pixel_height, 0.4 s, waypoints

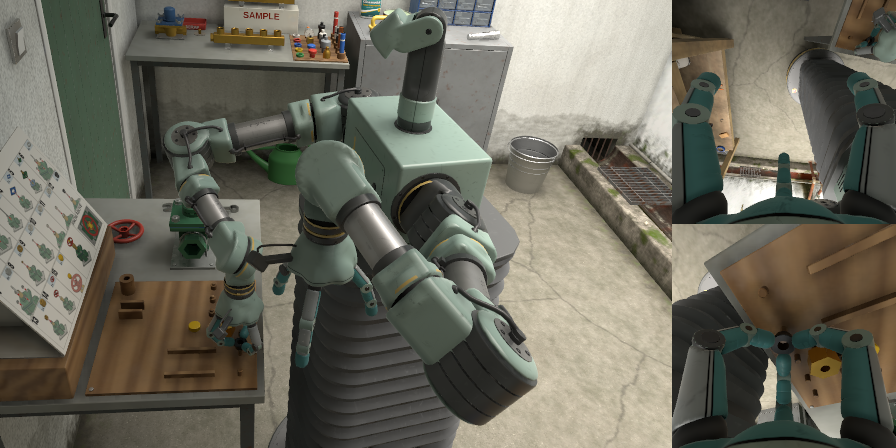R -120 936 876, 0 100 0, -69 0 73, 22, tips 0 -20 132, 16 9 131, -16 9 132. L 25 602 626, 0 100 0, -73 0 68, 142, tips 0 82 147, 71 -41 147, -71 -41 147. Base. Camera 967, 5 57 82, 100 -9 0

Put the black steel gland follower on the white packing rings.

R238337042500500500485t500505497i494497496m506496496 L317315366 B500500500
